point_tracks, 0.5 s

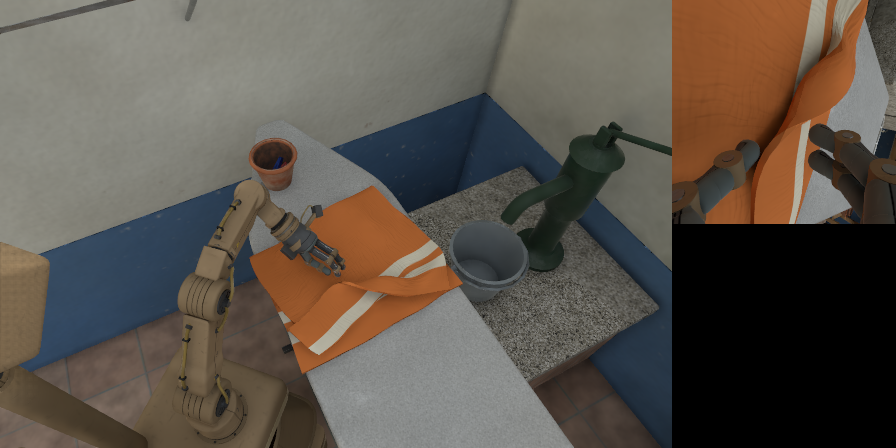R -9 96 982, 68 65 33, 56 -18 -81, 31, tips 0 -23 122, 10 22 123, -10 22 123. Camera 1791, -3 -58 -82
0: (290.4, 231.7, 0.942)
1: (324.5, 269.5, 1.002)
2: (337.6, 267.2, 0.961)
3: (0.000, -0.023, 0.122)
4: (0.010, 0.022, 0.123)
5: (-0.010, 0.022, 0.123)

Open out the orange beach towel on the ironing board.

0: (295.4, 240.8, 0.948)
1: (328.2, 278.6, 1.008)
2: (341.8, 276.5, 0.967)
5: (-0.010, 0.023, 0.123)
